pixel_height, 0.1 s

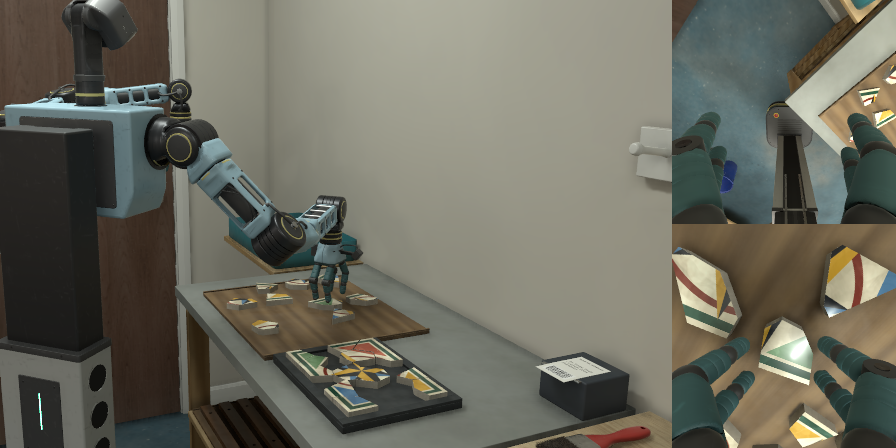R -8 586 1825, 0 100 0, -47 0 -88, 61, tips 18 -39 131, 19 38 131, -19 38 131, -19 -38 131. L -433 309 2073, 0 100 0, 94 0 -34, 112, tips 19 66 131, 19 -66 131, -19 -66 131, -19 66 131. Base. Camera 636, 0 22 98, 100 -2 0

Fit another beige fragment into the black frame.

R328295039500499500509t500495500i500505500m500506500r500494500 L181169326500500500500 B500500500
